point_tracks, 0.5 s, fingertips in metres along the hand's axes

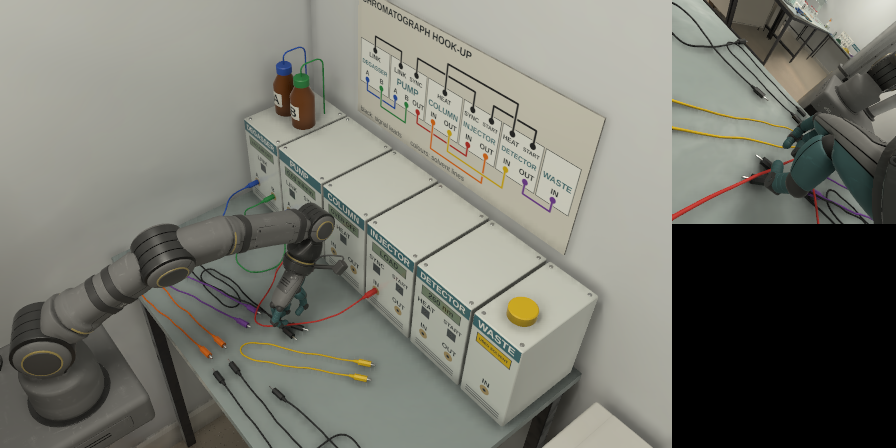R -90 195 1417, 12 72 68, -74 52 -42, 11, tips 15 22 90, 15 56 91, 6 36 62. Base. Camera 1163, -1 -73 -68
0: (280.7, 279.3, 1.336)
1: (296.8, 314.3, 1.424)
2: (285.0, 323.3, 1.410)
3 thumb: (0.015, 0.022, 0.090)
4 index: (0.015, 0.056, 0.091)
5 middle: (0.006, 0.036, 0.062)
base: (0.000, 0.000, 0.000)

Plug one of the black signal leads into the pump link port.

0: (290.9, 292.2, 1.347)
1: (302.9, 330.0, 1.431)
2: (289.6, 336.8, 1.418)
4 index: (0.014, 0.056, 0.091)
5 middle: (0.006, 0.037, 0.062)
